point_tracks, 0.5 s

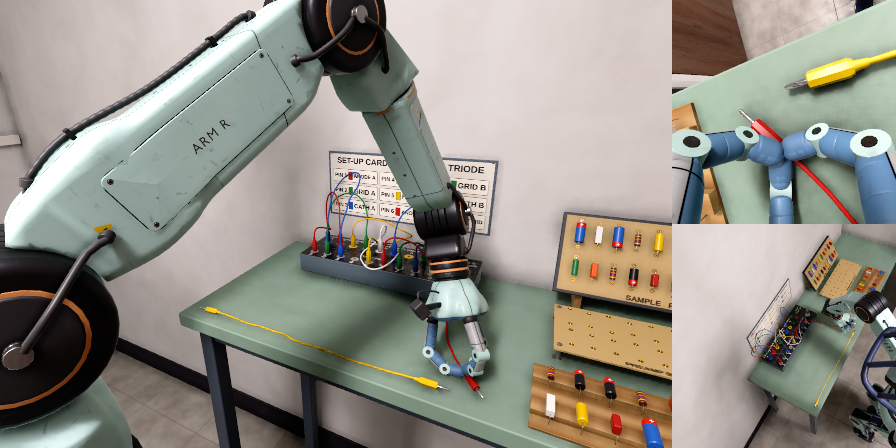R 201 234 587, 12 98 -14, -17 15 97, 1, tips 0 -9 127, 8 2 131, -8 2 132. Base. Camera 428, -3 -94 -34
0: (453.0, 296.6, 0.604)
1: (469.1, 377.1, 0.577)
2: (462.1, 373.9, 0.598)
3: (0.000, -0.009, 0.127)
4: (0.008, 0.002, 0.131)
5: (-0.008, 0.002, 0.132)
base: (0.000, 0.000, 0.000)

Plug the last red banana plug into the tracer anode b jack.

0: (453.6, 289.9, 0.599)
1: (469.6, 370.6, 0.573)
2: (462.9, 367.7, 0.593)
3: (0.000, -0.006, 0.127)
4: (-0.004, -0.003, 0.121)
5: (0.006, -0.003, 0.122)
